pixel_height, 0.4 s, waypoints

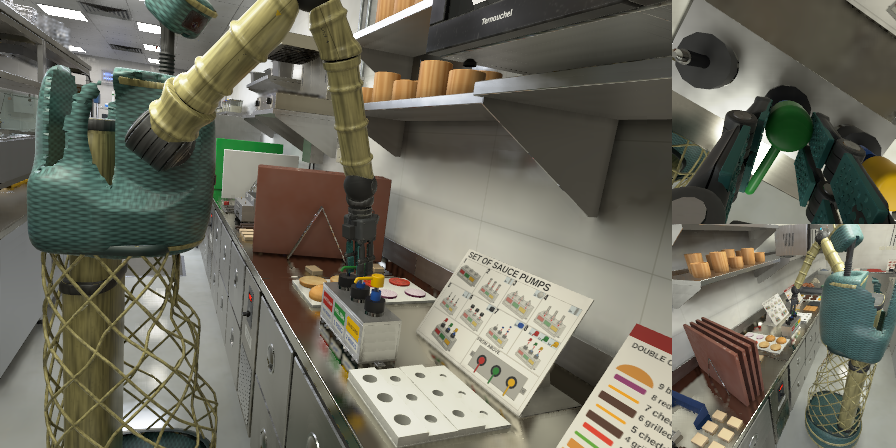R 101 335 1158, 11 99 9, 59 1 -81, 32. Base. Camera 544, 2 19 98, 99 -11 0

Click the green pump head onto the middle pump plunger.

R359264217499500501490 B500500500
